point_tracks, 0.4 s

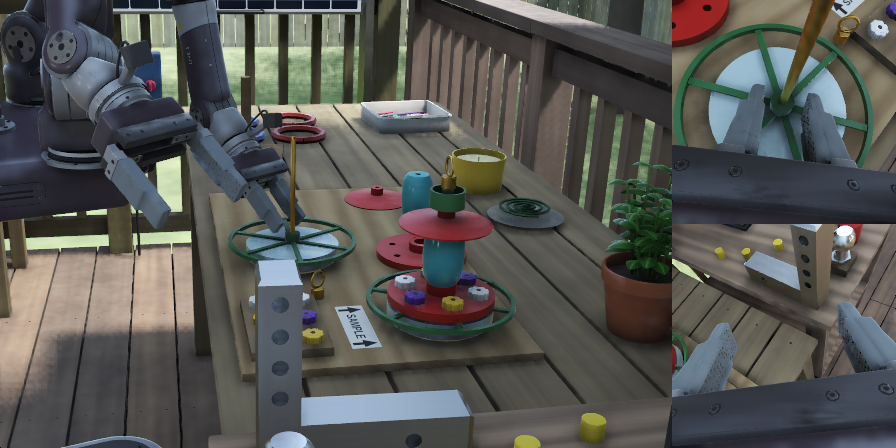R -144 -27 932, 63 72 -30, -65 27 -71, 94. L -80 -8 1426, 55 79 -28, -68 23 -69, 36. Camera 557, 2 -94 -34
0: (131.4, 118.3, 0.969)
1: (236.4, 183.8, 0.972)
2: (152.4, 211.6, 0.892)
10: (245.3, 159.6, 1.459)
11: (272.0, 222.0, 1.407)
12: (297.4, 213.9, 1.446)

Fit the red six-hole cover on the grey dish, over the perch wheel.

0: (131.3, 118.3, 0.969)
1: (236.3, 183.8, 0.972)
2: (152.3, 211.6, 0.892)
10: (271.0, 145.3, 1.492)
11: (296.8, 207.2, 1.443)
12: (321.0, 199.6, 1.482)
